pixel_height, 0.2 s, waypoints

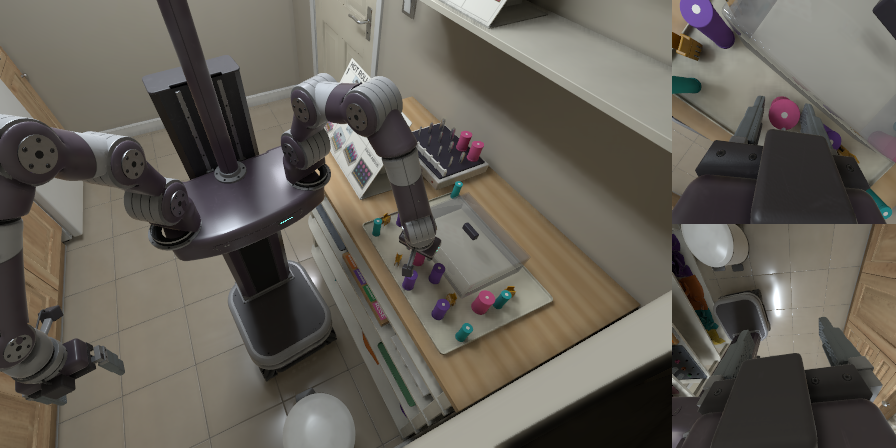R -481 698 159, 0 100 0, -86 0 -51, 94. L 234 783 519, 25 91 33, 81 -1 -59, 53. Base. Camera 840, 0 79 62, 100 0 0

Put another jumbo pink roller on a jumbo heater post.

R089380142500500500500 L420249056500500500460
